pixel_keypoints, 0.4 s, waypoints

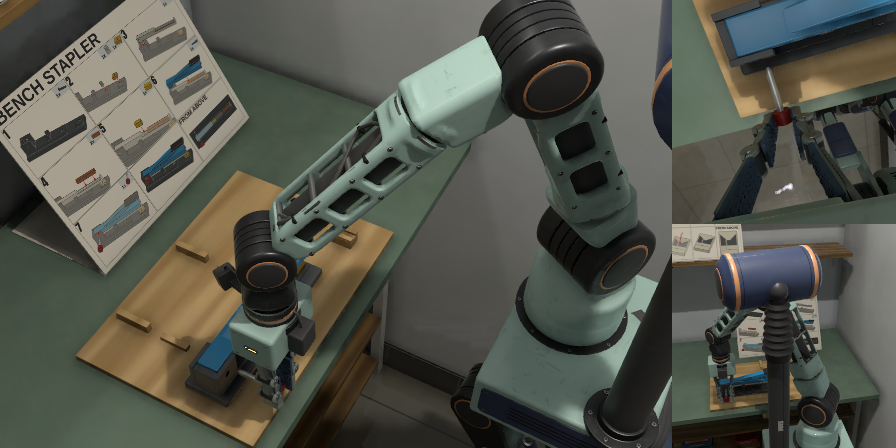R -75 214 1139, 1 66 75, 48 -66 58, 20. Camera 1909, 0 -67 -74

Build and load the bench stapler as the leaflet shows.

R432672495434757500442739490
